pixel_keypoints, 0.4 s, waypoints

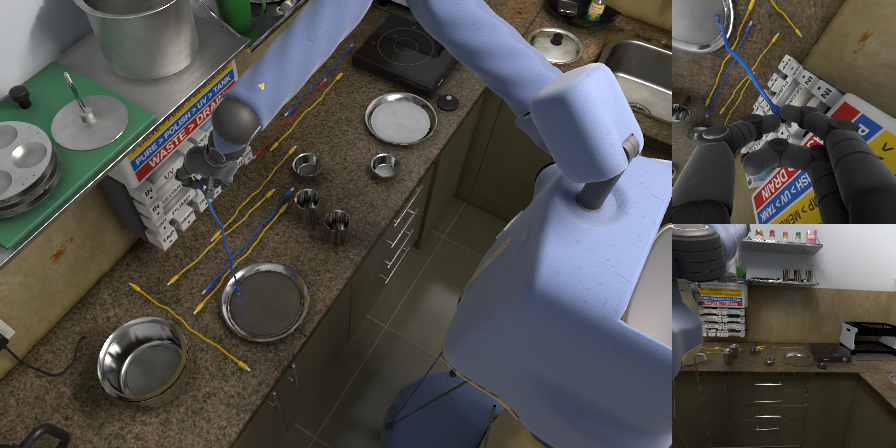R -324 -105 1360, -43 21 88, -90 -21 -39, 0, tips 0 -16 171, 15 4 173, -15 -26 119. Base. Camera 1502, 0 -55 -83

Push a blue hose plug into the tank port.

R373410499367434500358431500t500507497i500490495m500500500 B499500500
